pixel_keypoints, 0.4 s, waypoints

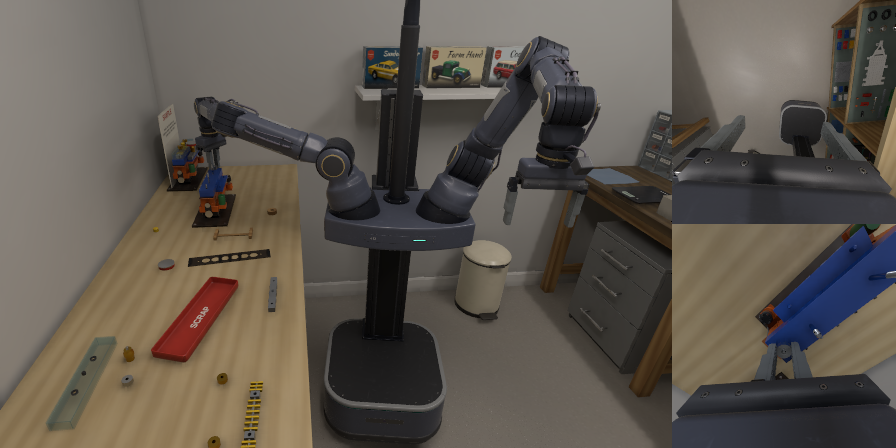R -470 -226 1589, -1 88 47, -51 40 -76, 20. L 407 -10 827, -1 88 47, -100 -4 6, 110. Base. Camera 697, 1 -88 -47

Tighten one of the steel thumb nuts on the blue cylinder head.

R374366499383408503373414496 L715406500667489500733493500 B500500500
